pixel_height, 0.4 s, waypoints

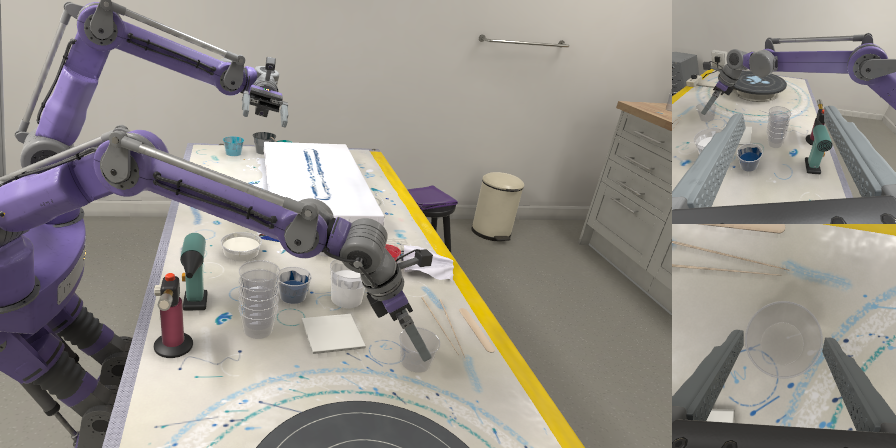R 204 621 794, 51 85 11, 22 0 -98, 80. L -136 342 1219, 13 12 -98, -96 -24 -15, 80. Camera 682, 4 45 89, 100 -9 0

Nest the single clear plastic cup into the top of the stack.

R418339055 L264116340
